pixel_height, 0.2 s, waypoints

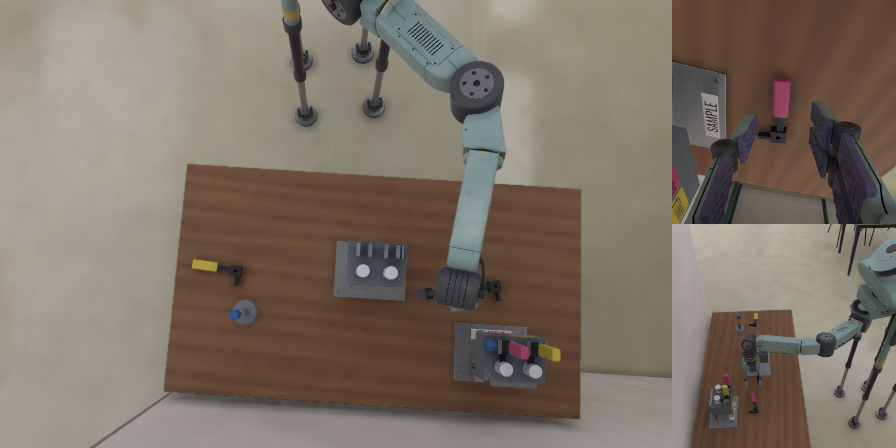R 285 1045 -21, 29 96 -1, -16 6 98, 50. Base. Camera 1146, 0 99 12, 100 0 0

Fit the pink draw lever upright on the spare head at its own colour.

R465288083507506499500
